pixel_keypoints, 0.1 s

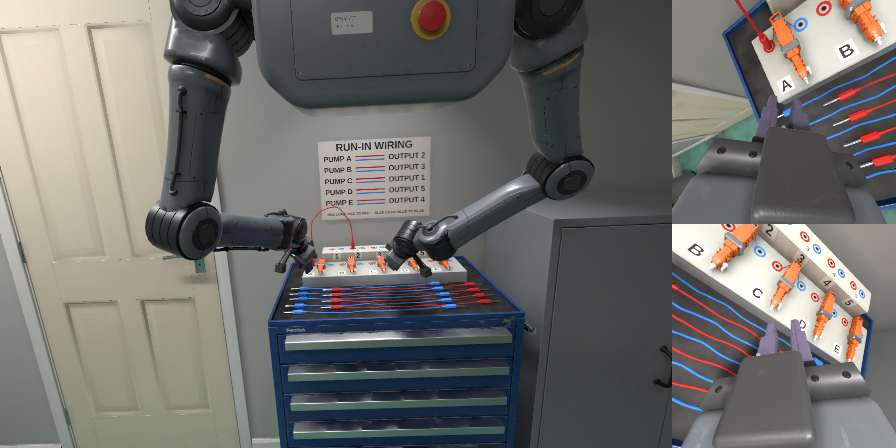R 184 120 1053, -4 42 91, 67 -66 33, 21. L -98 135 1077, 10 59 80, 77 46 -44, 21. Base. Camera 463, -5 -97 -23

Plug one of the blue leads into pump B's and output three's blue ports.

R574540471566573468571556471 L465534479472576471464564475 B500500500
